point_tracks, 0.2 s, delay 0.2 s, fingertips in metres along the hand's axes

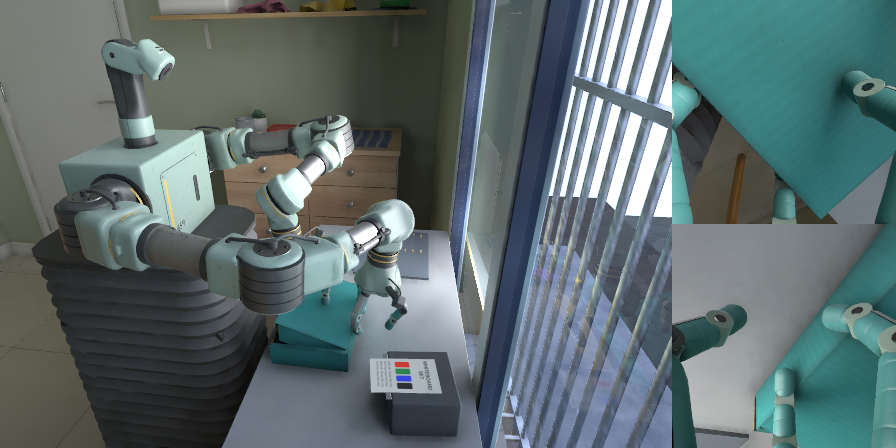R 73 204 916, -11 88 45, -98 -18 11, 64, tips 0 -40 147, 35 21 147, -34 21 147. L -77 164 928, 13 90 42, 98 -4 -21, 92, tips 0 54 146, 47 -26 147, -46 -27 147. Base. Camera 626, -2 -90 -44
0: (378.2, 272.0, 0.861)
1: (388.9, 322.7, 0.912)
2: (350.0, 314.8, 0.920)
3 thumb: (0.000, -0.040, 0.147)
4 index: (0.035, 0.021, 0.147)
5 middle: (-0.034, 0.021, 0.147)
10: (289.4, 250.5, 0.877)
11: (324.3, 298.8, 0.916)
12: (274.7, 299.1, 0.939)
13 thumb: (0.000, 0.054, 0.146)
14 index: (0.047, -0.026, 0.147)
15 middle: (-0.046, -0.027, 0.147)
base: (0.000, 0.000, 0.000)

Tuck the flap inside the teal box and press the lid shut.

0: (377.3, 271.8, 0.862)
1: (388.7, 322.7, 0.912)
2: (348.0, 314.4, 0.921)
3 thumb: (0.000, -0.039, 0.146)
4 index: (0.036, 0.023, 0.147)
5 middle: (-0.034, 0.027, 0.147)
10: (296.8, 254.1, 0.879)
11: (321.2, 304.2, 0.925)
12: (277.3, 299.7, 0.940)
13 thumb: (0.000, 0.056, 0.147)
14 index: (0.046, -0.024, 0.147)
15 middle: (-0.044, -0.022, 0.147)
